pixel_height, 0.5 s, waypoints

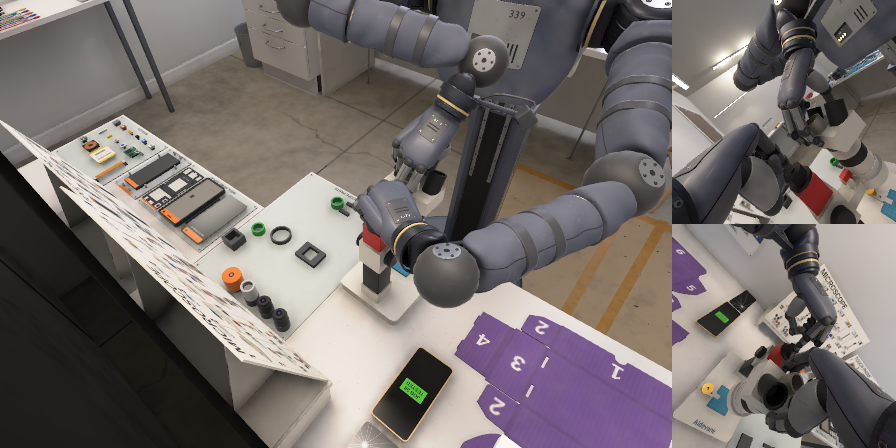R 112 498 519, -16 98 15, -69 0 -72, 52, tips 15 12 125, 24 79 125, 6 79 125, -11 43 56, -22 42 51. L 46 489 444, -25 82 52, 22 57 -79, 0, tips 21 -44 80, 18 -47 124, 6 -44 74, -10 -40 66, -22 -39 60. Base. Camera 754, -4 75 66, 100 5 0

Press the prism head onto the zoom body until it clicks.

R412189244500500500484t505556476i497469491m499470489r500500500l501499501 L379224245t501499501i500499501m500500500r500500500l500500501 B500500500
